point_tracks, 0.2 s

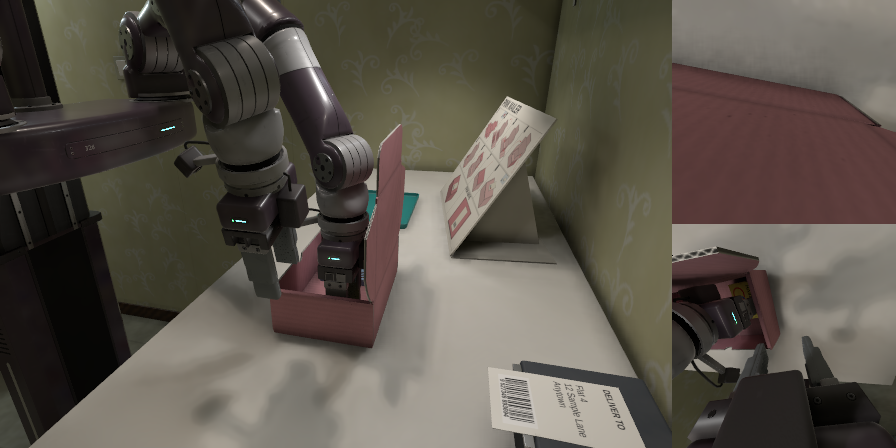R -70 55 492, 8 80 59, -27 59 -76, 50. L 14 127 621, 3 92 38, -28 37 -89, 64. Base. Camera 365, -3 -93 -37
0: (256.5, 182.3, 0.421)
1: (286.8, 250.3, 0.518)
2: (264.7, 290.3, 0.465)
10: (342.7, 234.3, 0.575)
11: (336.5, 323.8, 0.583)
12: (351.0, 292.8, 0.658)
base: (0.000, 0.000, 0.000)

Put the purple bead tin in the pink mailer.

0: (256.1, 182.0, 0.421)
1: (286.5, 250.1, 0.518)
2: (264.3, 290.0, 0.465)
10: (342.2, 227.3, 0.571)
11: (335.6, 318.5, 0.577)
12: (351.1, 286.3, 0.656)
